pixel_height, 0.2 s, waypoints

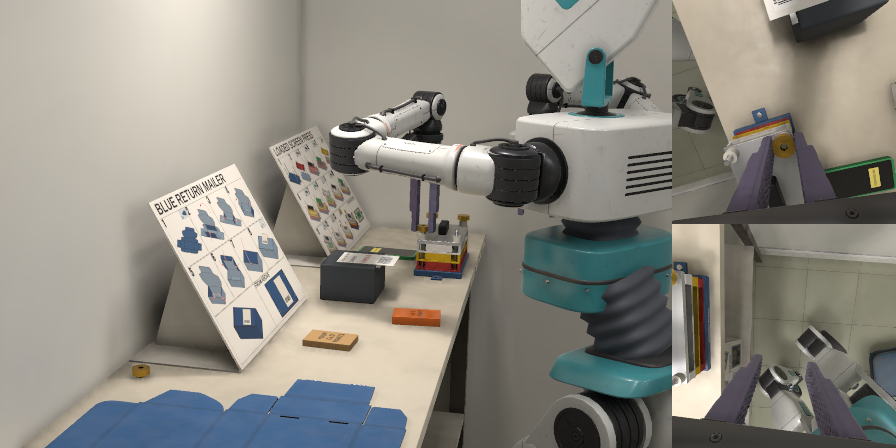R 437 413 1975, 0 100 0, 95 0 -30, 54. L 196 453 1978, 0 100 0, -93 0 38, 26. Base. Camera 561, 0 22 97, 100 -1 0

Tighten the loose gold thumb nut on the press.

L423225108500500500515 B500500500
